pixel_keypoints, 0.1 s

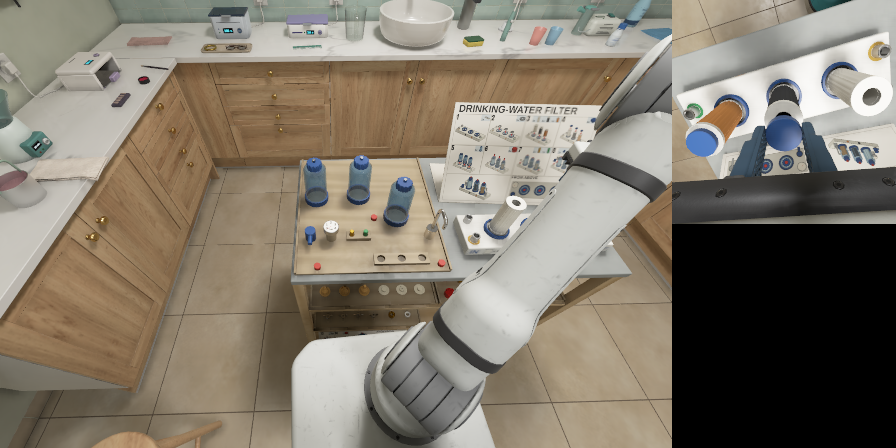R 569 -83 693, 0 61 79, -99 -13 9, 36. Base. Camera 703, 0 -61 -80

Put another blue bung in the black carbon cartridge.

R762397521737456519716453517 B500500500
